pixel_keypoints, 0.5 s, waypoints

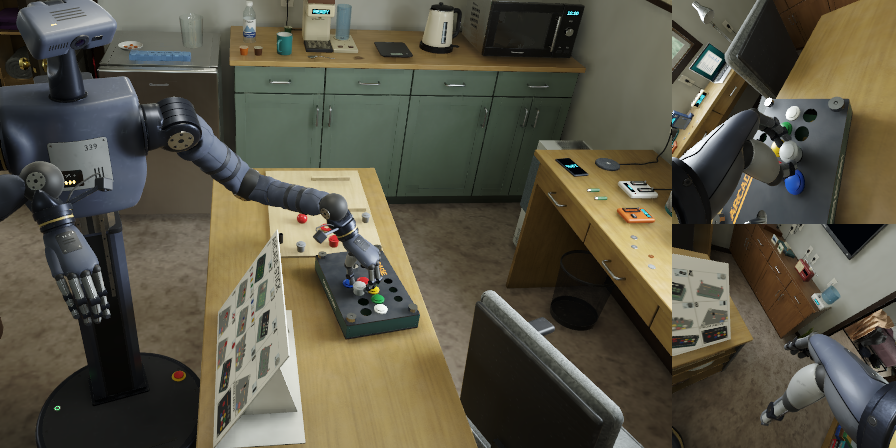R -452 132 1151, -7 83 55, 63 46 -62, 96, tips 15 -12 123, 21 106 124, 4 106 125, -13 107 122, -28 104 102. L 64 159 1663, -7 83 55, -88 -32 36, 28, tips 15 -25 124, 23 -68 125, 6 -66 125, -10 -43 56, -22 -42 51. Base. Camera 1130, 7 -83 -55

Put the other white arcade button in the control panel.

R244527500t500500500 L527537503517588501528594505t501484496i499509498m500507498r500501500l500500500 B500500500
